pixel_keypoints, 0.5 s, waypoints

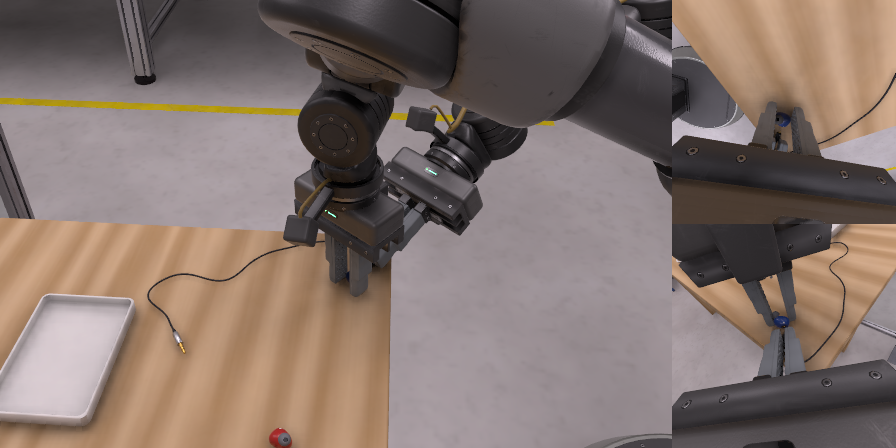R 47 32 772, -65 74 -16, -68 -47 56, 5. L 14 58 749, 2 75 66, -72 -45 53, 20. Camera 535, 0 -77 -64

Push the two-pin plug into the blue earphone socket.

R599425499542549499530536496 L510455504505575497518588511
